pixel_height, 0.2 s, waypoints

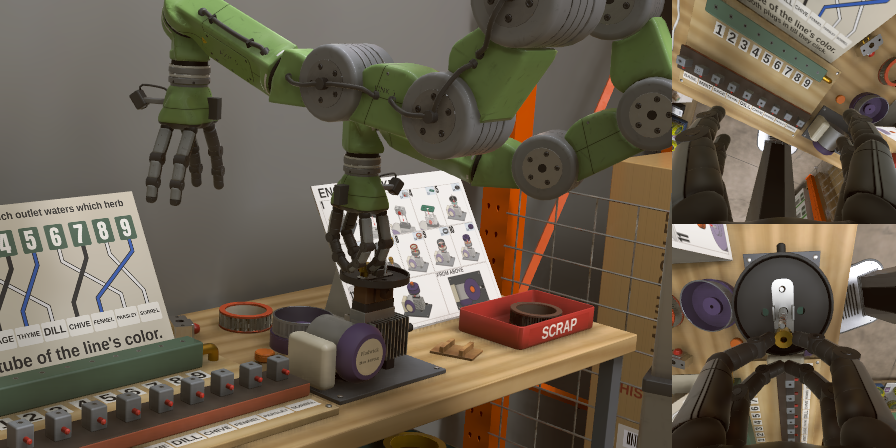R 56 443 1758, 0 100 0, 68 0 -73, 14, tips 18 -15 146, 18 15 146, -18 6 143, -18 -5 143. L -203 303 1612, 0 100 0, 31 0 95, 126, tips 18 74 147, 18 -74 147, -18 -74 147, -18 74 147. Base. Camera 635, 1 21 98, 100 -5 0

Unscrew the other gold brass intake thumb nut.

R365264192500400500501t500499500i500501500m500501500r500499500 L186186332 B500500500
